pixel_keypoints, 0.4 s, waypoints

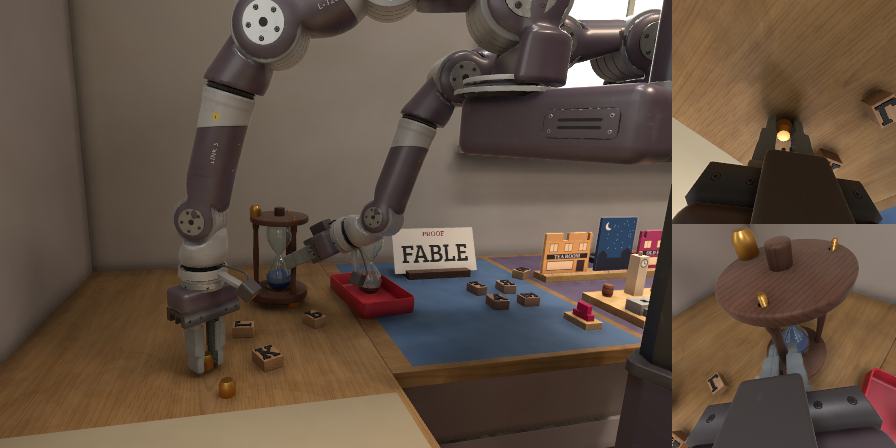R -89 76 892, -78 39 50, 47 -17 87, 12. L -202 209 658, -3 98 20, 64 -14 76, 23. Base. Camera 365, 3 -98 -21

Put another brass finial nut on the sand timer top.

R501521501454554507459551495 L385498535392600536381613532 B500500500
